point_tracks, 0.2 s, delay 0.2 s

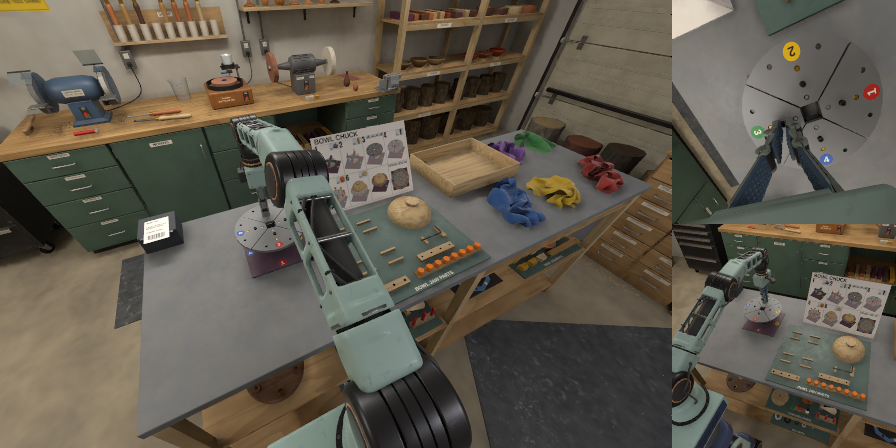R -238 -47 903, 0 73 68, 33 64 -69, 8. Base. Camera 716, 0 -73 -68
0: (257.1, 179.0, 0.821)
1: (263.4, 206.6, 0.912)
2: (264.6, 211.6, 0.894)
base: (0.000, 0.000, 0.000)

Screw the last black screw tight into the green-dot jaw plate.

0: (257.5, 179.2, 0.822)
1: (266.4, 207.6, 0.911)
2: (262.3, 210.8, 0.898)
